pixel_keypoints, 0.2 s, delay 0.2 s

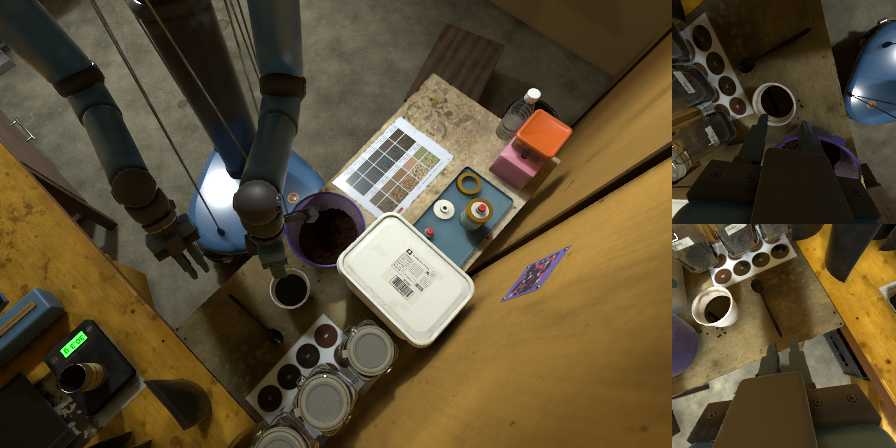R -307 101 849, 35 76 54, -84 52 -18, 18. L -125 83 820, 2 53 84, -24 -82 52, 44. Base. Camera 952, 0 -33 -94

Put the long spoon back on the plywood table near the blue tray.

R331505500 L412570509428575512418616521 B500500500
